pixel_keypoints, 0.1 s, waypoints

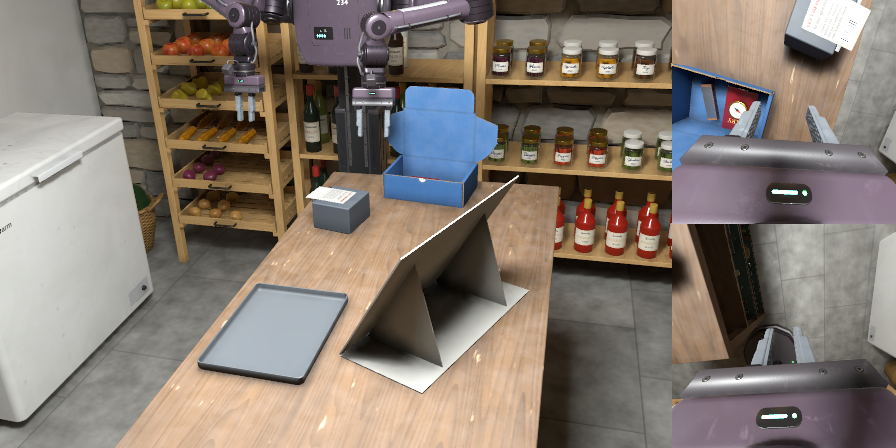R -264 -314 2103, 0 96 29, -94 -10 32, 25. L 104 -253 1977, 0 97 22, -97 -5 22, 63. Base. Camera 1694, -6 -89 -45

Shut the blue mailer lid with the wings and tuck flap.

R408277500417340500403339500 L538296501522362500551363500 B495583471
